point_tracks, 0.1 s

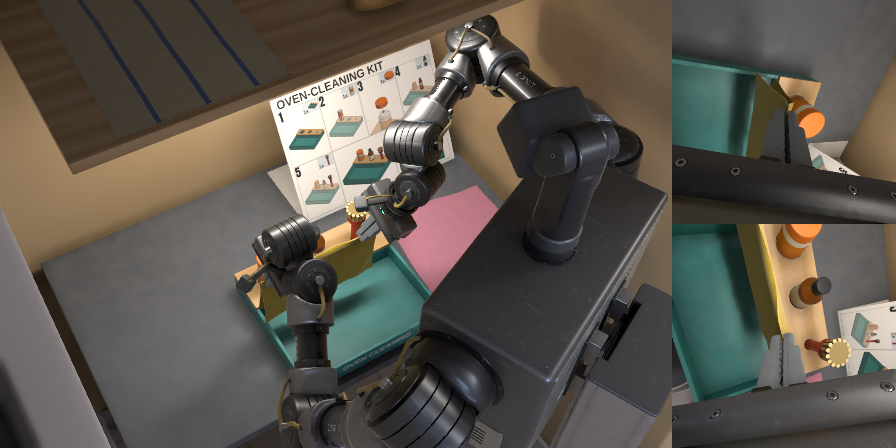R 57 19 1657, -45 46 77, -48 -85 23, 2. L -124 104 1589, -22 37 90, -48 -85 23, 2. Base. Camera 2306, 1 -64 -77
0: (394.3, 203.4, 1.565)
1: (366.6, 237.2, 1.655)
2: (361.2, 227.8, 1.660)
10: (279.9, 257.0, 1.481)
11: (266.7, 272.9, 1.592)
12: (272.2, 283.0, 1.587)
base: (0.000, 0.000, 0.000)

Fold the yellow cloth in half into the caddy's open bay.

0: (410.8, 195.8, 1.578)
1: (382.4, 229.2, 1.668)
2: (377.4, 220.7, 1.672)
10: (298.4, 248.1, 1.493)
11: (284.5, 264.9, 1.604)
12: (289.4, 273.9, 1.600)
